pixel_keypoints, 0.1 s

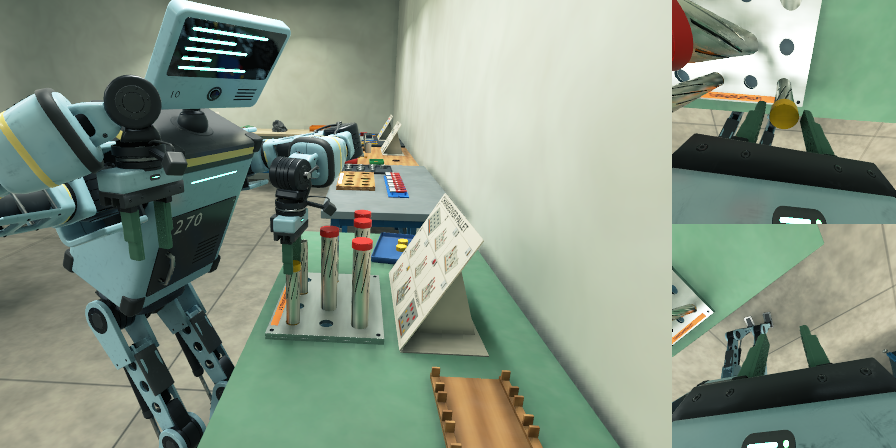R -277 33 646, 0 96 29, -40 27 -88, 44. L -100 91 981, -1 96 30, -20 29 -94, 49. Base. Camera 542, 2 -96 -29

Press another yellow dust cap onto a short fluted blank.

R306413500 L455482501451566501460549501 B500500500
